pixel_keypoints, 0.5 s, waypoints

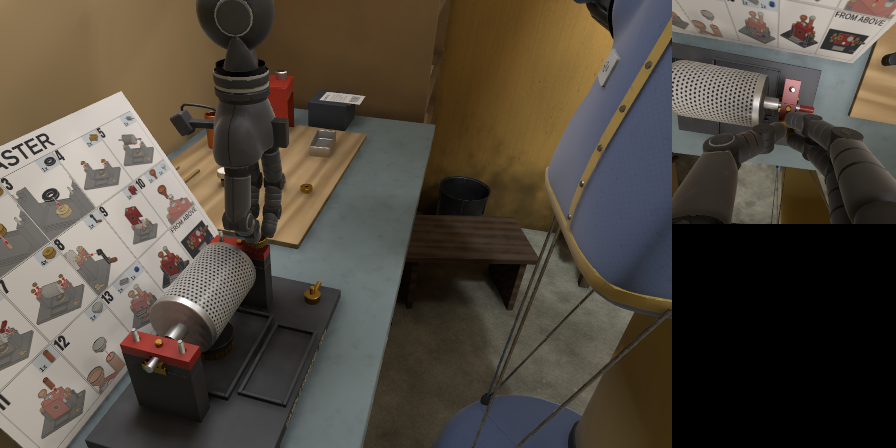R -108 6 611, -3 84 55, 16 -54 83, 0, tips 0 -8 173, 15 10 177, -15 15 177. Camera 1293, 3 -84 -55

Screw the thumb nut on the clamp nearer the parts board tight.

R411383501411511509426506493t500519489i500482491m500480491
